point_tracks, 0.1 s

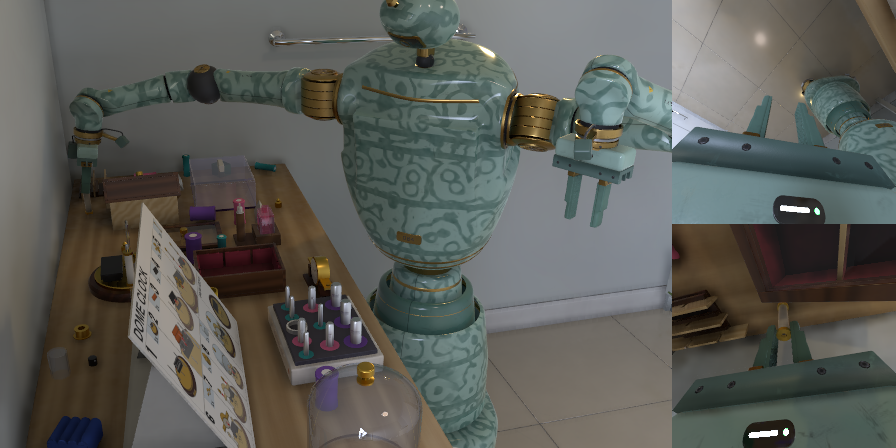R -637 -95 1809, -17 92 36, 30 40 -87, 18. L 399 -15 1145, -2 91 41, -70 -30 65, 34. Base. Camera 1493, 1 -91 -42
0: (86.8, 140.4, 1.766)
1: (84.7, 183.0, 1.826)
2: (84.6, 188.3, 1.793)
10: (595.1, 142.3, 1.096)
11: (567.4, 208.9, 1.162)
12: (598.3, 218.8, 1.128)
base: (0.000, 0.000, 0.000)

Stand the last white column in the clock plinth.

0: (86.3, 137.6, 1.763)
1: (84.1, 181.6, 1.814)
2: (84.1, 184.3, 1.797)
10: (595.3, 142.3, 1.096)
11: (567.5, 208.9, 1.162)
12: (598.4, 218.8, 1.127)
